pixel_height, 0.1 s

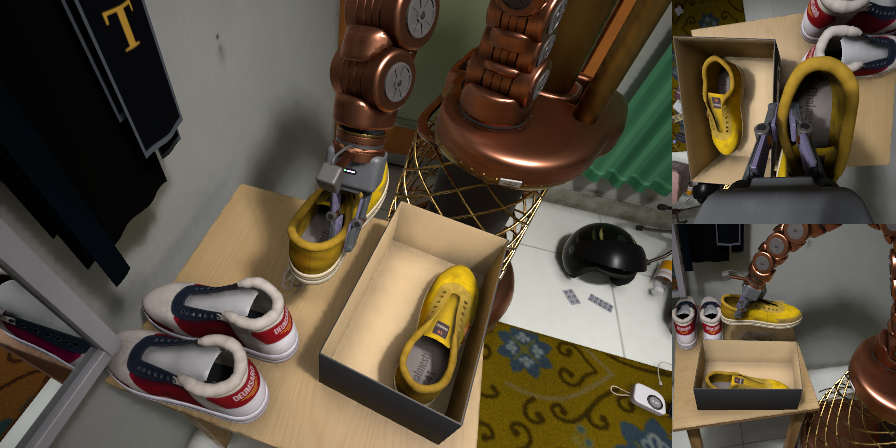R 24 437 340, -12 92 -38, -93 3 36, 13. Camera 677, 2 77 64, 100 -3 0

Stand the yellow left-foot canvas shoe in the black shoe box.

R371261239500503500487
